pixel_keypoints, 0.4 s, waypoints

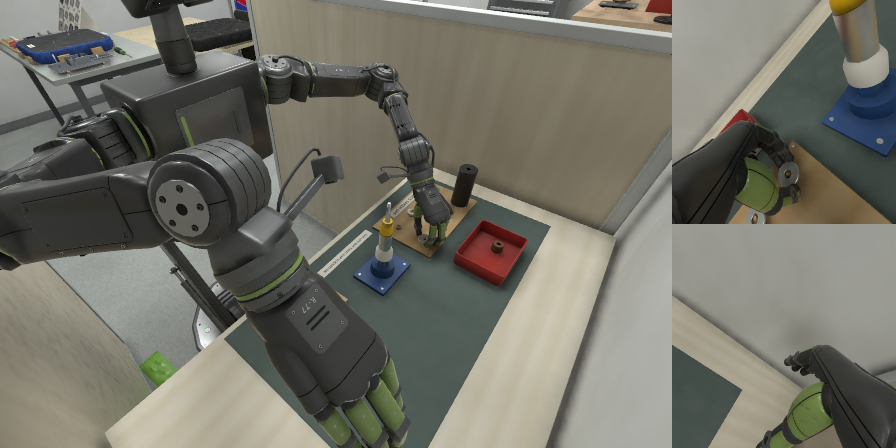R 8 156 324, 3 73 68, 77 42 -48, 96, tips 15 -12 123, 21 106 124, 4 106 125, -13 107 122, -28 104 102. L 233 34 864, 4 75 66, -47 -57 67, 27, tips 15 -24 125, 24 -66 126, 7 -67 126, -10 -40 66, -21 -39 60. Base. Camera 645, -3 -73 -68

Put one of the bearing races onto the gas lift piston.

R506636500 L595457489585507484592518496t501491498i499503499m500504498r500500496l500500497 B500500500
